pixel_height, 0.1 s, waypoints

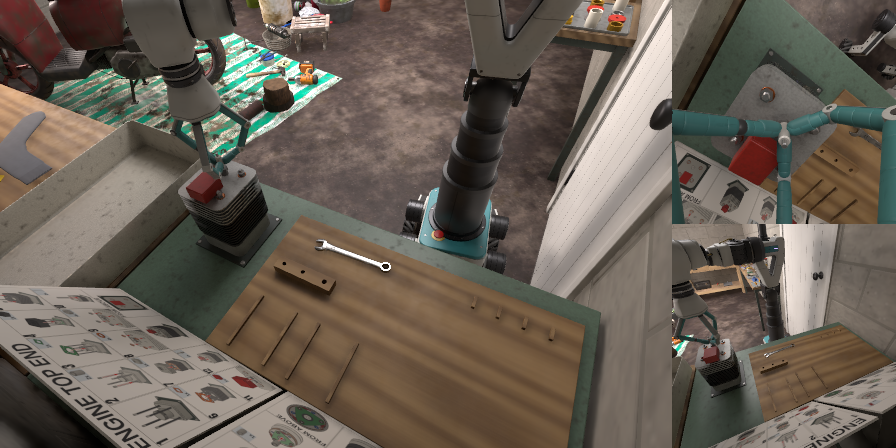R -258 494 538, 0 100 0, 92 0 -38, 6, tips 0 -9 167, 9 5 167, -7 5 167. Base. Camera 662, -6 78 62, 100 7 0

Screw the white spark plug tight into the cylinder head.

R224171170500550500494t500511493i487493492m512493492 B500500500
